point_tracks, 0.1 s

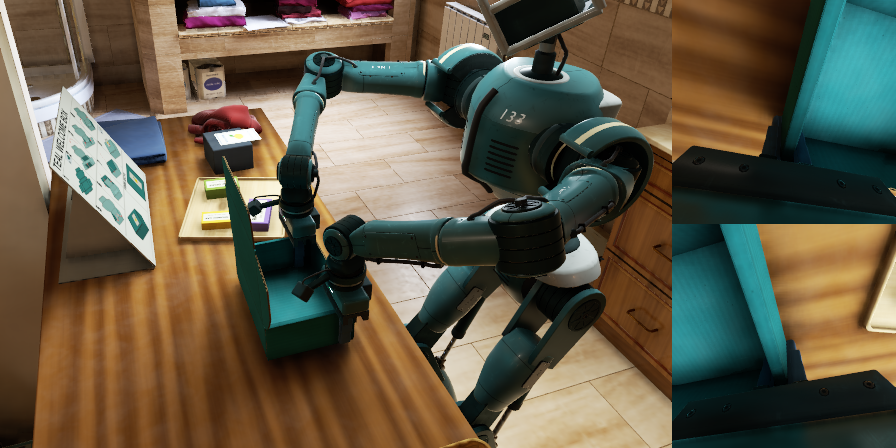R -82 74 1242, -2 83 55, -35 -53 78, 9. L 12 196 1058, -3 84 55, -34 -52 78, 9. Base. Camera 778, 3 -83 -55
0: (295.6, 210.0, 1.176)
1: (298.3, 261.9, 1.231)
2: (294.3, 254.1, 1.253)
10: (344.1, 279.8, 0.992)
11: (338.9, 326.7, 1.069)
12: (344.5, 337.4, 1.047)
base: (0.000, 0.000, 0.000)

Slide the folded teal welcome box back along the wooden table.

0: (295.7, 212.7, 1.179)
1: (297.8, 263.1, 1.237)
2: (295.0, 257.7, 1.253)
10: (343.9, 282.5, 0.996)
11: (339.5, 330.4, 1.070)
12: (343.5, 338.1, 1.054)
